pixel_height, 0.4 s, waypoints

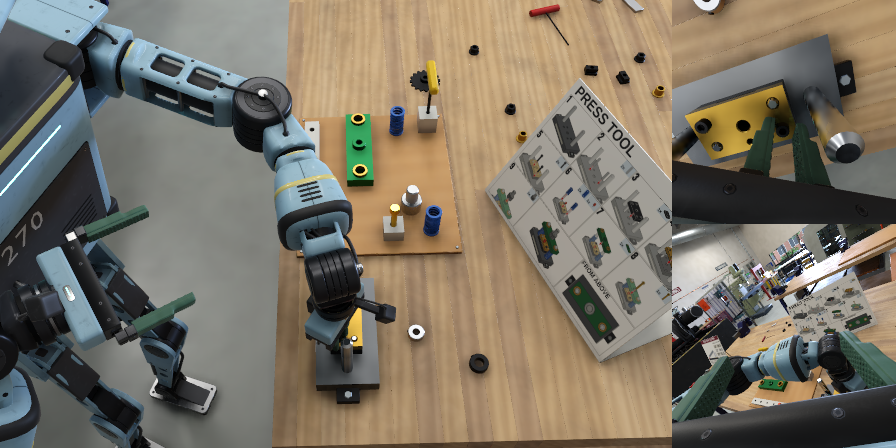R -222 648 410, 83 9 55, 50 33 -80, 110. L -24 1039 491, 1 100 0, -51 1 -86, 20. Base. Camera 1102, -2 82 57, 100 3 0

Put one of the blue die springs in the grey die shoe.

R160257454 L339328079498497498500 B500500500
